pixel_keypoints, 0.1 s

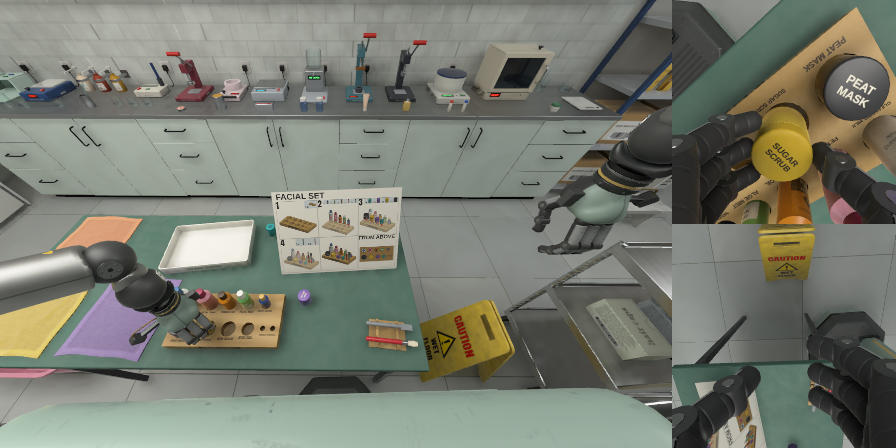R 459 27 484, 0 64 77, 3 77 -64, 36, tips 0 -28 145, 23 26 146, 0 26 146, -23 26 146. L -383 276 623, 0 64 77, -73 -52 44, 41, tips 0 29 145, 23 -26 146, 0 -30 147, -23 -25 146. Base. Camera 744, 0 -64 -77

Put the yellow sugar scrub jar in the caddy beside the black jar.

R760456500702502500718533500t500500500i500500500m500499500r500499500 L336626499358638497365655508t500496499i500500500m500506499r500500500 B500500500
